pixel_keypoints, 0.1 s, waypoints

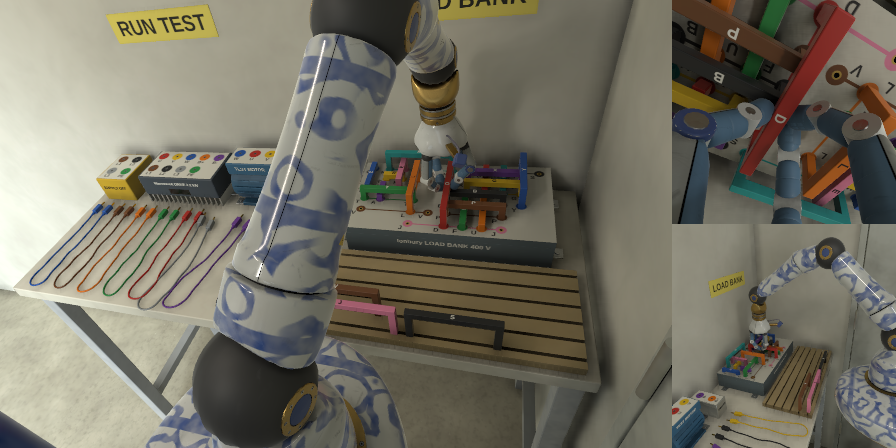R 210 -79 855, 24 70 68, -92 -6 39, 7, tips 0 -17 146, 8 6 143, -3 7 145. Base. Camera 645, -17 -72 -67

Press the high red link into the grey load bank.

R602357495617435494597434499t500494500i506503501m492504500 B500500500
